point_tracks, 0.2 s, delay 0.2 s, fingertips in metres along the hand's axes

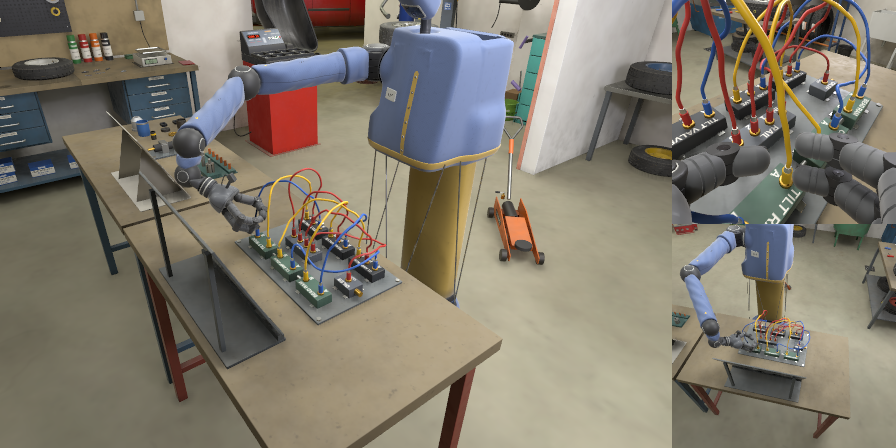R -223 -8 1395, 85 53 5, -26 48 -84, 19, tips 0 -23 158, 15 18 160, -15 19 160. Base. Camera 830, 1 -86 -51
0: (227.6, 199.3, 1.389)
1: (264.0, 217.3, 1.411)
2: (259.0, 223.4, 1.378)
3 thumb: (0.000, -0.023, 0.158)
4 index: (0.015, 0.018, 0.160)
5 middle: (-0.015, 0.019, 0.160)
base: (0.000, 0.000, 0.000)

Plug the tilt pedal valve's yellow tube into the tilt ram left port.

0: (227.7, 199.6, 1.389)
1: (264.0, 217.7, 1.410)
2: (259.3, 223.5, 1.379)
3 thumb: (0.000, -0.021, 0.159)
5 middle: (-0.015, 0.018, 0.160)
